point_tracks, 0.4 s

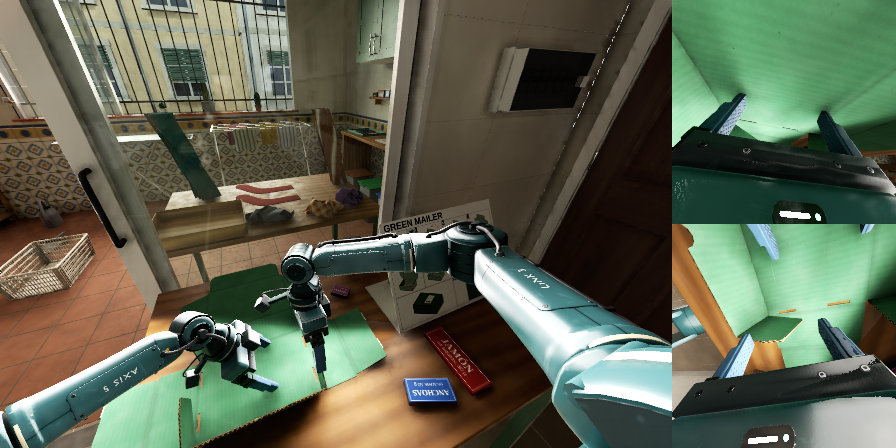R -49 269 527, 9 94 34, -38 -28 88, 90. L -161 327 569, 50 63 60, -38 -46 80, 100. Base. Camera 584, 0 -87 -49
0: (305.5, 300.8, 0.487)
1: (320.7, 366.9, 0.479)
2: (305.7, 329.5, 0.576)
10: (228.0, 345.1, 0.497)
11: (263.1, 340.4, 0.617)
12: (271.1, 387.6, 0.521)
base: (0.000, 0.000, 0.000)

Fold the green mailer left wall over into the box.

0: (304.5, 297.7, 0.497)
1: (316.0, 355.9, 0.514)
2: (301.6, 316.2, 0.602)
10: (229.4, 347.8, 0.501)
11: (263.9, 343.3, 0.620)
12: (271.8, 390.6, 0.523)
